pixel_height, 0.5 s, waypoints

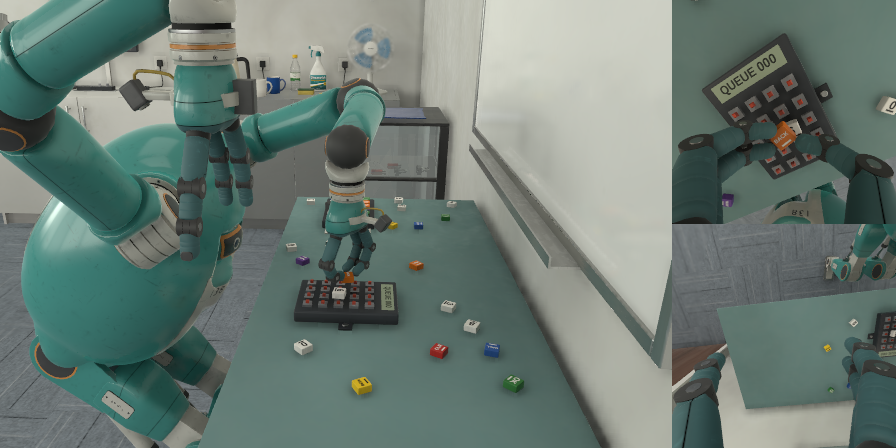R -119 195 552, 0 100 0, 12 0 99, 126, tips 0 -75 146, 12 74 147, -12 74 147. L 20 448 943, 0 100 1, -60 1 -80, 18, tips 0 20 129, 12 -15 130, -12 -16 130. Base. Camera 512, 0 35 94, 100 0 0

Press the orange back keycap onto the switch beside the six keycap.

R215214317500500500500t500500500i500500500m500500500 L337288056500523500485t500496499i500503499m500505498 B500500500
